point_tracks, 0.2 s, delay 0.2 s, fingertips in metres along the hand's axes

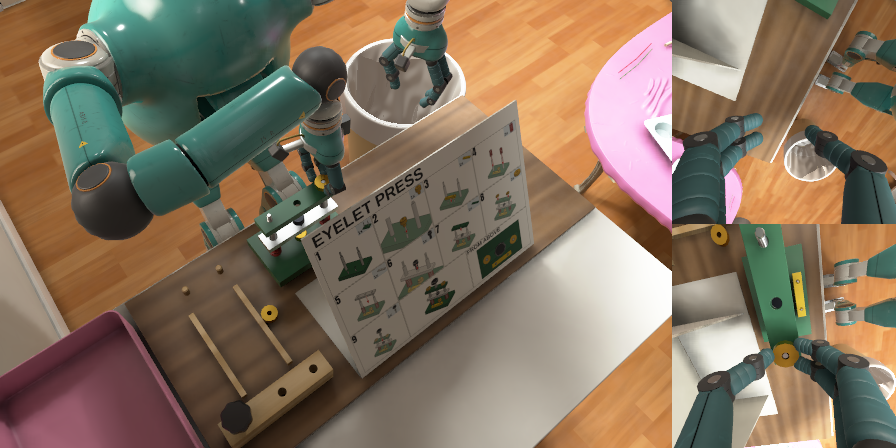R -21 -73 886, 0 51 86, -49 -75 44, 20, tips 0 -19 146, 12 19 147, -12 18 146. L 134 -240 935, 0 51 86, -86 -45 26, 46, tips 0 32 145, 12 -31 146, -12 -31 146. Base. Camera 900, 1 -51 -86
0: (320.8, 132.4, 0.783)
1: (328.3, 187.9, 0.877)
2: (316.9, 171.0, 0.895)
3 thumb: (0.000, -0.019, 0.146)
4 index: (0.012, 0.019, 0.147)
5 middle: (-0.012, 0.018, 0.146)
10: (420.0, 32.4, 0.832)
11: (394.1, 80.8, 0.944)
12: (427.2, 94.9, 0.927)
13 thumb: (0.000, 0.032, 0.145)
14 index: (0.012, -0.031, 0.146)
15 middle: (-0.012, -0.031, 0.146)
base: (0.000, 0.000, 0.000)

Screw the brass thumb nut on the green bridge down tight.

0: (320.5, 132.1, 0.783)
1: (319.3, 184.7, 0.880)
2: (325.0, 173.5, 0.892)
3 thumb: (0.000, -0.008, 0.142)
4 index: (0.012, 0.010, 0.144)
5 middle: (-0.012, 0.010, 0.144)
10: (419.9, 32.6, 0.833)
11: (393.9, 80.9, 0.945)
12: (427.2, 95.1, 0.927)
13 thumb: (0.000, 0.031, 0.145)
